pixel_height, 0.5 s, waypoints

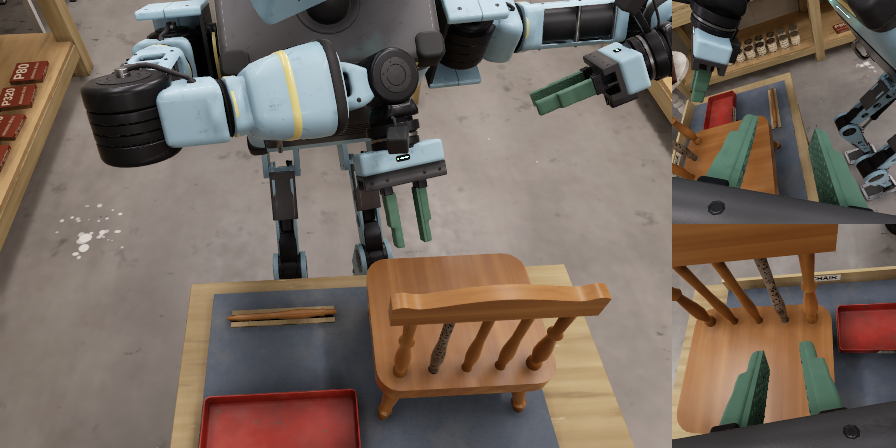R 96 569 417, 19 73 -66, -97 2 -26, 27. L 290 484 591, -87 48 -5, 19 44 88, 44. Base. Camera 921, -1 79 61, 100 1 0

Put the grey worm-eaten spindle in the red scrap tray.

R422272319466496492500 L523193437535473460500 B500500500
